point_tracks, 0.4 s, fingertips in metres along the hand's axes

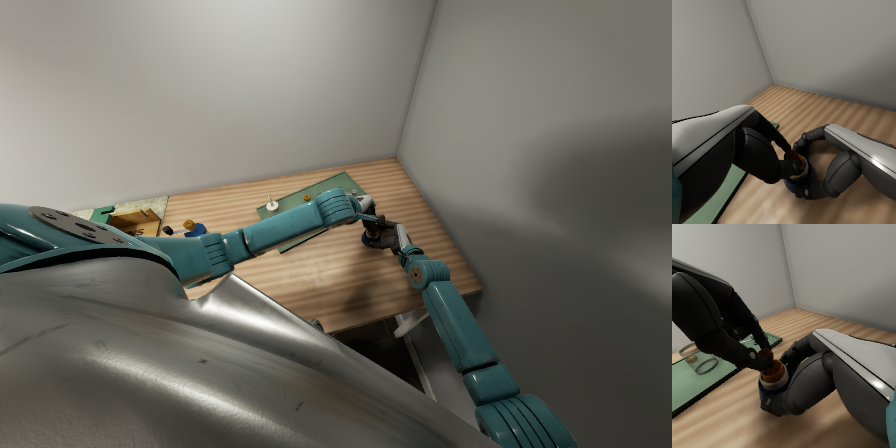R 120 33 696, -71 1 71, 51 -70 51, 49, tips 16 12 125, 22 74 126, 4 79 125. L 108 1 654, 41 60 69, -18 79 -58, 8, tips 15 -30 124, 16 -61 125, 7 -44 63. Base. Head 30 54. Camera 606, 0 -59 -81
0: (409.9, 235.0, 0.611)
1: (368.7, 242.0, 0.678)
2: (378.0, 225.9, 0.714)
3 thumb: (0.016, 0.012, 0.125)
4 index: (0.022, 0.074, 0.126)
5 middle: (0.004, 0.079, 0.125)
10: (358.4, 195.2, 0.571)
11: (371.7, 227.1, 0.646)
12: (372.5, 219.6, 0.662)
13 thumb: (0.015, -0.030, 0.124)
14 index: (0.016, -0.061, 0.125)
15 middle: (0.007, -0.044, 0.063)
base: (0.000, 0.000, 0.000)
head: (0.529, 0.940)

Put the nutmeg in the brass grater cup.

0: (409.9, 235.0, 0.611)
1: (369.7, 240.2, 0.682)
2: (377.1, 227.6, 0.710)
3 thumb: (0.016, 0.033, 0.122)
4 index: (0.020, 0.060, 0.123)
5 middle: (0.004, 0.072, 0.124)
10: (359.2, 197.2, 0.576)
11: (372.3, 227.6, 0.653)
12: (372.9, 222.2, 0.665)
13 thumb: (0.016, -0.040, 0.121)
14 index: (0.018, -0.051, 0.122)
head: (0.528, 0.940)
